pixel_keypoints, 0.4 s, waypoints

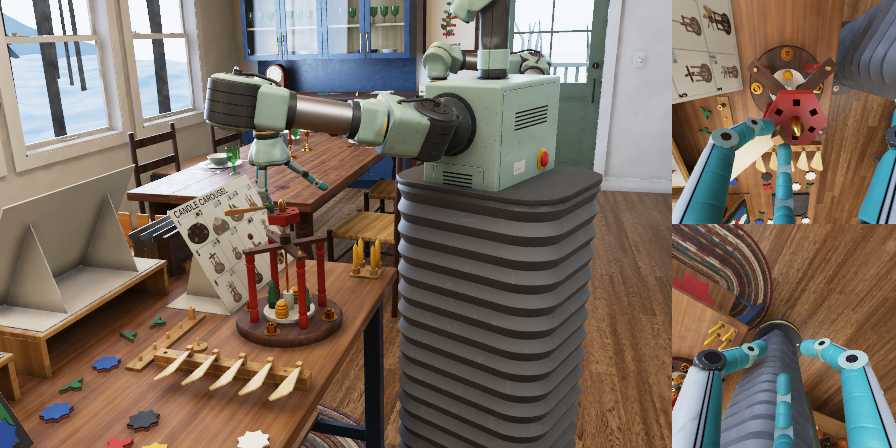R 303 -250 1822, 3 95 30, 96 6 -29, 44, tips 0 -30 146, 26 15 147, -26 15 147. L -142 -51 1392, 7 94 32, 98 -12 16, 91, tips 0 118 122, 19 -11 147, -18 -10 147. Base. Camera 672, -3 -95 -30

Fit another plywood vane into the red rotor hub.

R600313500588374501612374499t500499500i500500499m500500500 L432385499459458498414466499t500498502i501499500m499499500 B500500500
